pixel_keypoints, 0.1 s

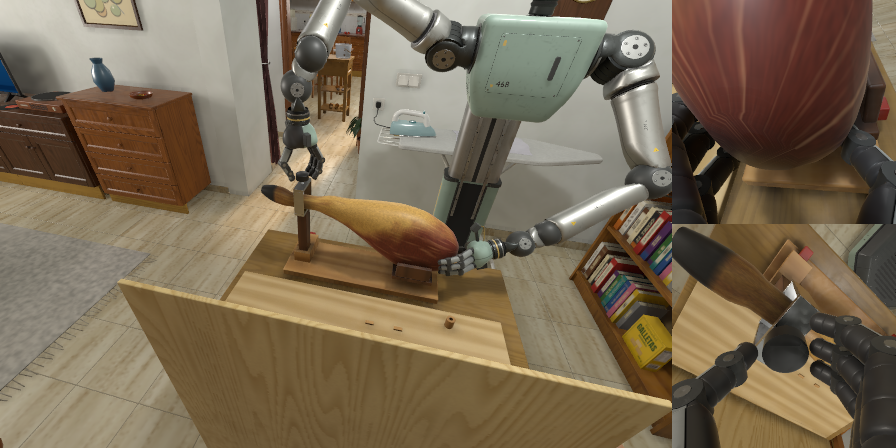R -99 -146 885, -1 81 59, 86 -29 41, 43, tips 0 -31 145, 23 29 146, 0 29 147, -23 30 147. L 321 112 945, -96 23 16, 9 -28 96, 83, tips 0 52 144, 23 -61 147, 0 -49 146, -23 -28 146. Base. Camera 746, 4 -81 -59

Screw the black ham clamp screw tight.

R463362499459429493471418506t500500500i500500500m500500500r500500500 L642539500599544492606561507t500488500i500507501m500505500r500501500
